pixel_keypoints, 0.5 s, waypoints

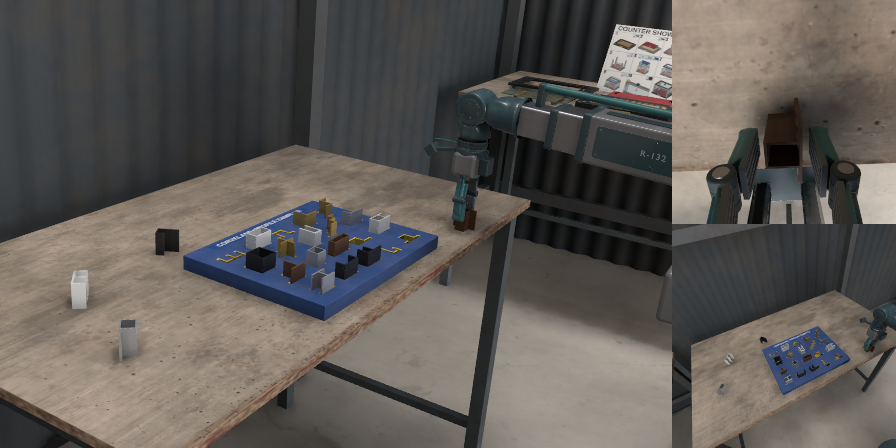R 274 -28 1732, -7 93 36, 54 -27 80, 37. Base. Camera 1465, 6 -93 -36

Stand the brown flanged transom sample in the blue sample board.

R633399500624481509627477492
